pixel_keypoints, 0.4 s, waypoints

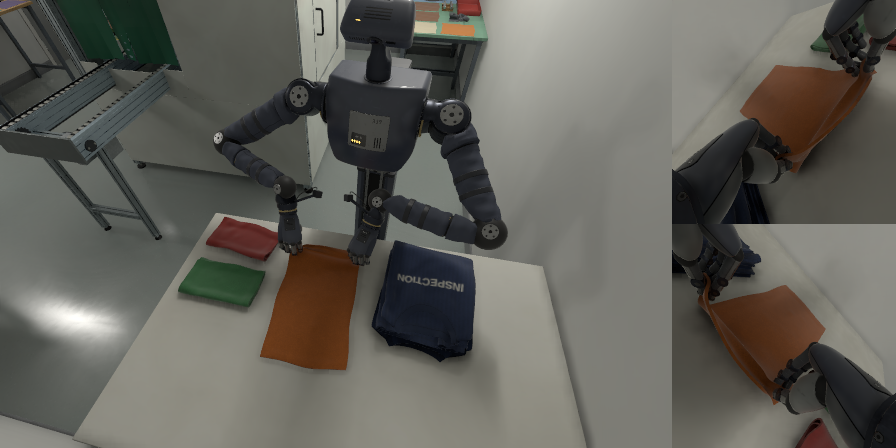R -130 85 1105, 2 63 78, 12 77 -62, 2, tips 15 36 125, 22 52 126, 4 54 126, -13 47 122, -27 49 109. L 67 114 1075, 2 62 78, 54 -66 52, 0, tips 15 -45 124, 23 -53 126, 2 -48 126, -13 -47 121, -28 -49 109. Base. Camera 1767, -1 -66 -75

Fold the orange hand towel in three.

R452510457457537463458541470t504535483i498481491m500488494r500500500 L518528456519552464516560465t504468482i496522490m502509495r500500500l500500500 B500500500
